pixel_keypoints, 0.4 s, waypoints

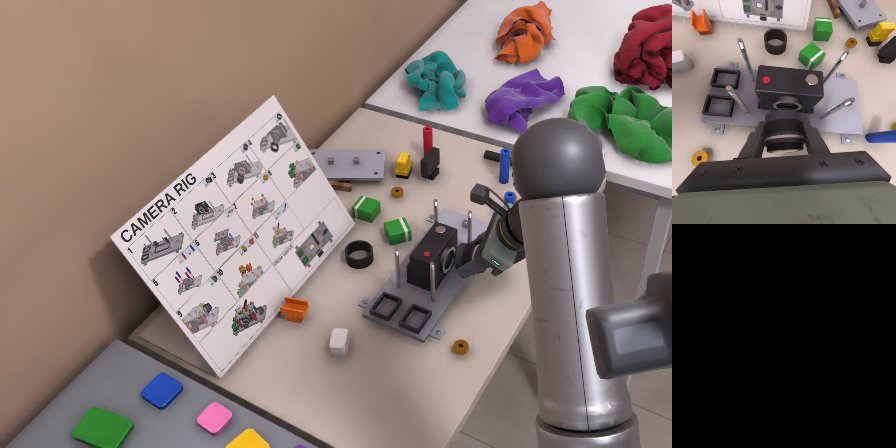R 235 62 1362, -42 38 82, 41 -73 55, 49. Base. Camera 1063, -10 -73 -68

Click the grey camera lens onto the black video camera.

R676537522622579520636547517 B500500500
